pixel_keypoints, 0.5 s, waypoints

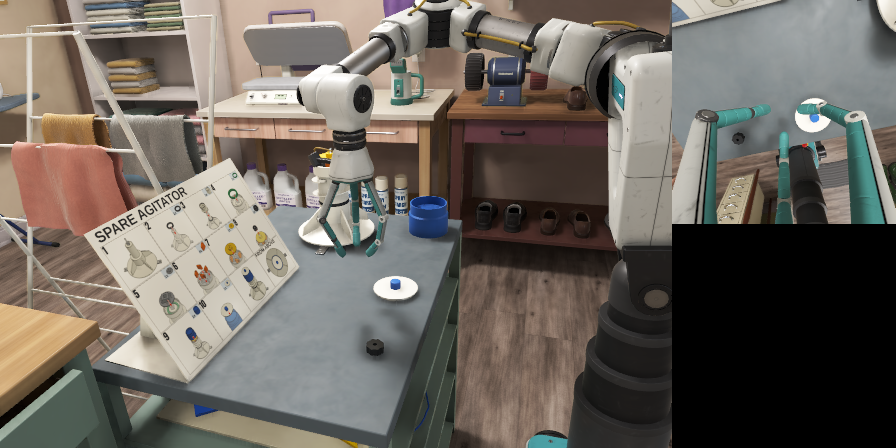R 39 46 1022, 7 91 41, 90 -24 38, 45, tips 0 -29 199, 25 15 200, -25 15 200. Base. Camera 586, -7 -91 -41

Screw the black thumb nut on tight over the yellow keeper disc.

R533565378528671367544640400t500501500i500500500m500500500 B500500500
